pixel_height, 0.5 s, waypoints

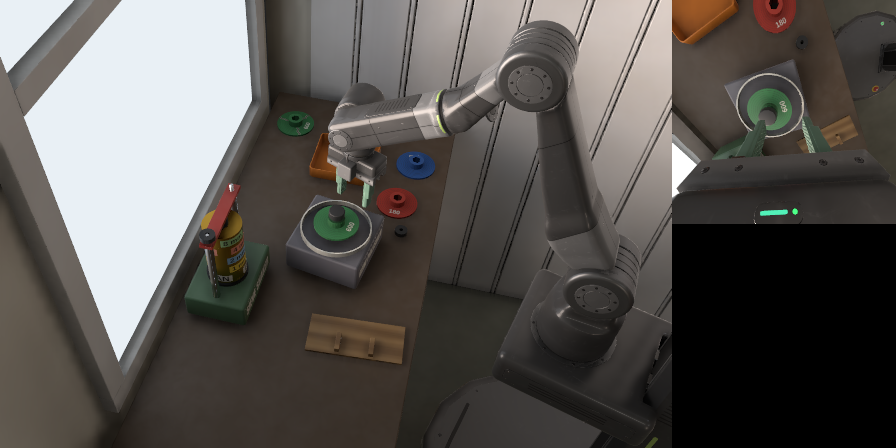R 73 1044 1009, 0 100 -1, 81 0 -59, 52. Camera 1250, 2 75 66, 100 -3 0

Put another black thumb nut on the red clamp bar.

R397190157501482500500
